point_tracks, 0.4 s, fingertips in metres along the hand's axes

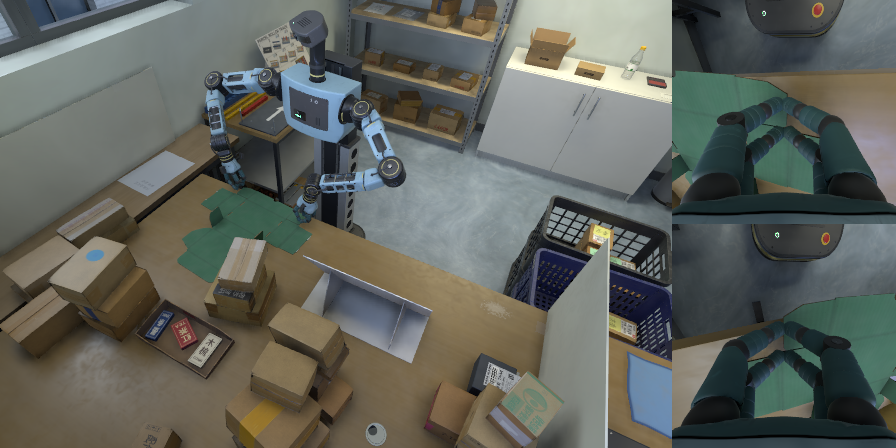R -458 -183 1769, 20 78 59, 81 20 -55, 0, tips 18 -5 131, 19 7 131, -19 6 131, -19 -6 131. L -142 -29 1633, -26 56 79, 80 58 -15, 0, tips 18 4 131, 19 -8 131, -19 -6 130, -19 6 131. Base. Camera 1186, 3 -70 -72
0: (227.9, 161.6, 1.698)
1: (235.8, 183.7, 1.774)
2: (238.7, 184.4, 1.763)
3 thumb: (0.018, -0.005, 0.131)
4 index: (0.019, 0.007, 0.131)
5 middle: (-0.019, 0.006, 0.131)
6 ring: (-0.019, -0.006, 0.131)
10: (307.8, 199.4, 1.539)
11: (304.0, 217.6, 1.632)
12: (300.3, 214.9, 1.635)
13 thumb: (0.018, 0.004, 0.131)
14 index: (0.019, -0.008, 0.131)
15 middle: (-0.019, -0.006, 0.130)
16 ring: (-0.019, 0.006, 0.131)
base: (0.000, 0.000, 0.000)

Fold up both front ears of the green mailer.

0: (228.1, 164.6, 1.707)
1: (236.1, 186.5, 1.784)
2: (239.0, 187.1, 1.773)
3 thumb: (0.018, -0.001, 0.129)
4 index: (0.019, 0.002, 0.129)
5 middle: (-0.019, 0.002, 0.129)
6 ring: (-0.019, -0.003, 0.129)
10: (307.0, 202.0, 1.551)
11: (303.2, 219.8, 1.644)
12: (299.6, 217.1, 1.647)
13 thumb: (0.018, 0.001, 0.130)
14 index: (0.019, -0.002, 0.129)
15 middle: (-0.019, -0.002, 0.129)
16 ring: (-0.019, 0.002, 0.129)
